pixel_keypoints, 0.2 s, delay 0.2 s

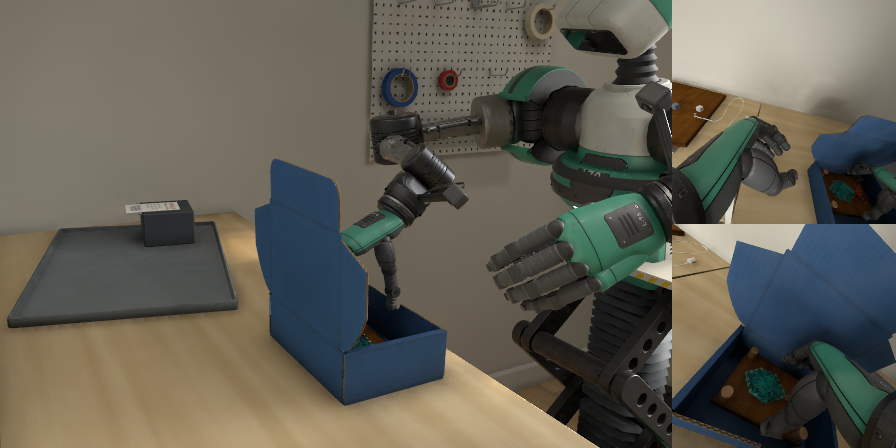R 29 113 918, -10 99 14, -90 -2 -45, 94, tips 15 -10 123, 21 96 127, 4 102 125, -12 100 121, -28 100 105. L 182 40 665, -58 41 70, 71 -18 69, 30, tips 15 -25 125, 21 -69 125, 4 -69 125, -12 -70 122, -27 -72 109. Base. Camera 430, 1 -97 -26

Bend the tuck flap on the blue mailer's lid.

R547397492561528482505520490t500513502i500492498m500482500r500482500l501494503 L778484500688548502661565498t500500500i500500500m500500500r500499500l500500500
